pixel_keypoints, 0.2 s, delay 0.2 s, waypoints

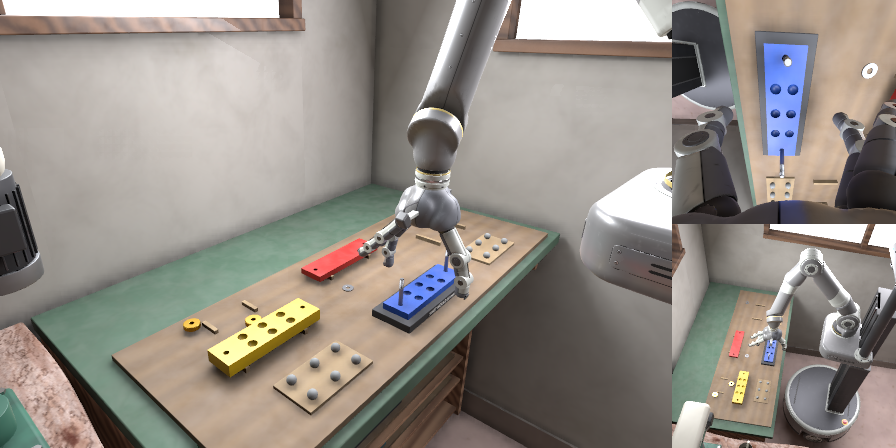R 167 90 876, -1 91 41, -74 -28 61, 140, tips 0 -83 177, 30 123 158, 0 80 179, -30 124 157. Base. Camera 516, 0 -92 -40

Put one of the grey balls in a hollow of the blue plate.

R599412472623522476566488471t500512499i500501499m500483499r500500500 B500500500
